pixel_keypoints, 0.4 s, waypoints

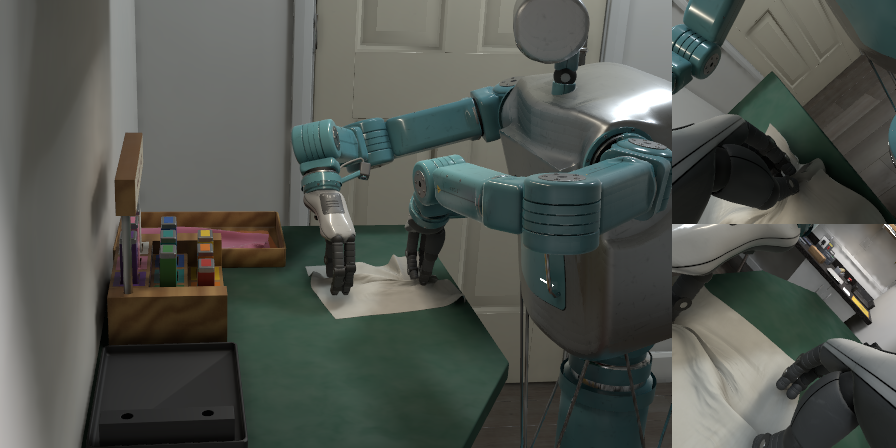R 1 86 1587, -4 94 33, 24 33 -91, 52, tips 15 13 124, 21 80 125, 4 80 125. L 142 87 1624, -4 95 32, 19 32 -93, 0, tips 16 -47 123, 21 -61 124, 4 -58 125. Base. Camera 1416, 4 -95 -32

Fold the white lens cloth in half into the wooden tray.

R504474501494570499505594502t500500500i500500500m500500500 L590474500t501486494i500507498m500508496 B500500500
